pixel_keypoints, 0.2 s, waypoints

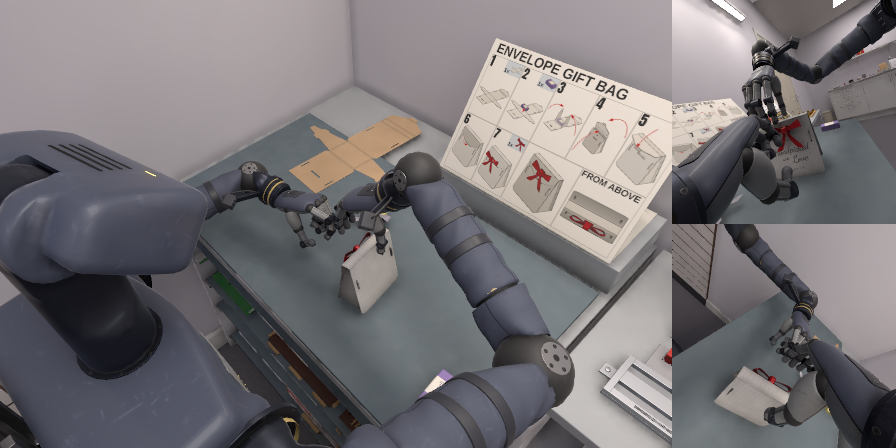R 48 25 929, 7 69 72, -76 -43 49, 74, tips 15 2 124, 21 91 125, 4 91 125, -13 92 122, -27 92 108. L -27 41 1008, 49 87 7, -66 32 68, 20, tips 17 -23 106, 17 -71 108, 7 -44 74, -10 -40 66, -21 -39 59. Base. Camera 1652, -7 -69 -72

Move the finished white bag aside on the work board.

R523458512543542513507511510t500500500i500500500m500500500r500499500l500502499 L458451497476533507490526510t500500500i500500500m500500500r500500500l500500500 B500500500
